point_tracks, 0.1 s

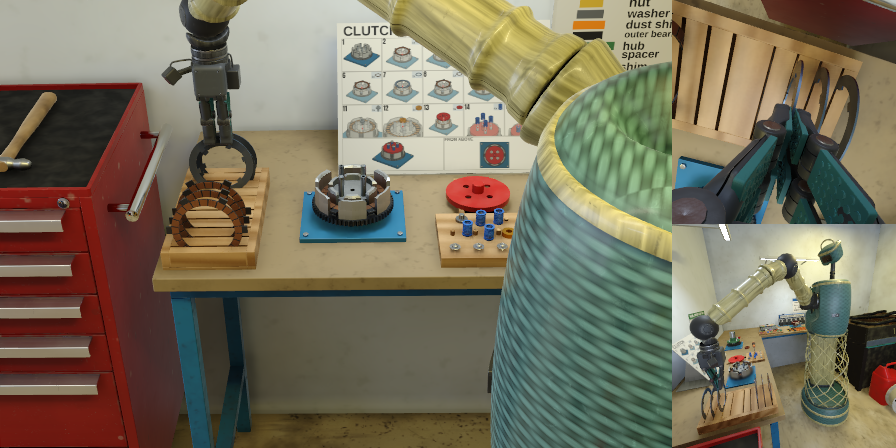R -216 -164 1687, 3 85 53, 2 -53 85, 2. Base. Camera 895, -3 -85 -53
0: (210.7, 71.8, 1.624)
1: (216.3, 135.9, 1.678)
2: (217.8, 130.6, 1.696)
base: (0.000, 0.000, 0.000)

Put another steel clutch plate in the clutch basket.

0: (215.8, 51.6, 1.590)
1: (220.2, 116.1, 1.651)
2: (221.4, 110.8, 1.667)
